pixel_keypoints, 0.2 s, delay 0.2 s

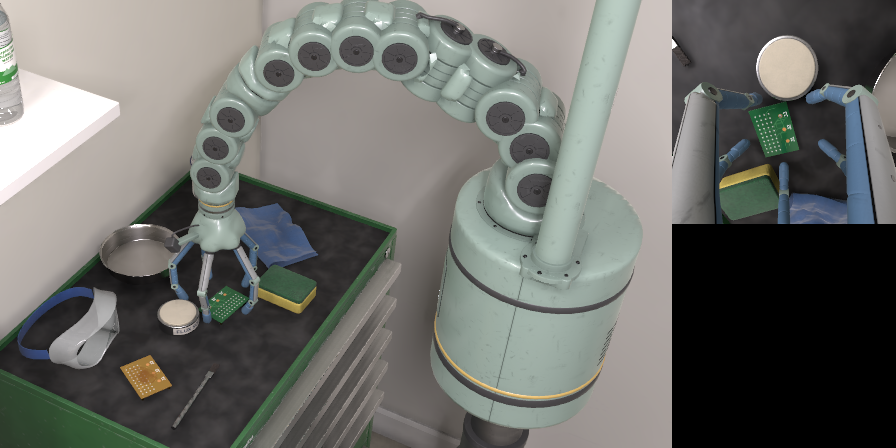R -211 128 1739, -6 78 62, 23 -59 77, 104, tips 0 -58 191, 56 -18 191, 35 48 191, -34 47 191, -55 -18 191. Camera 1212, 6 -78 -62

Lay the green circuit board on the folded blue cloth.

R381535504372645505393580502t500500500i499500500m501500500r500499500l501500500
